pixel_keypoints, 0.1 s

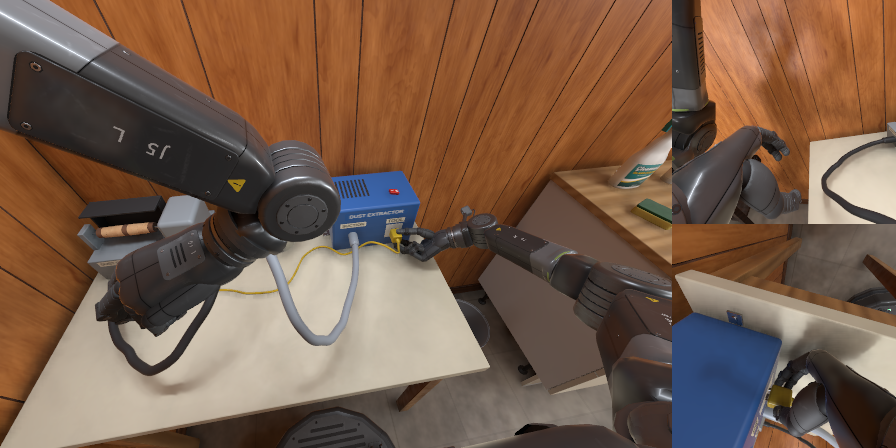R 186 36 769, -96 -26 12, -12 74 66, 21, tips 11 28 124, 25 62 126, 7 65 126, -10 43 56, -22 42 51. L -204 88 317, -40 57 72, 79 -18 59, 50, tips 15 -14 124, 24 -79 125, 6 -80 125, -10 -40 66, -22 -39 60. Base. Head -9 46. Camera 1464, 0 -69 -72

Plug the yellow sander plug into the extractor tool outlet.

R601526501562504507559514494t512551471i494473487m498472485r500500500l501499501 L326531500367590504295621495t500500500i500500500m501499499r500500500l500500500
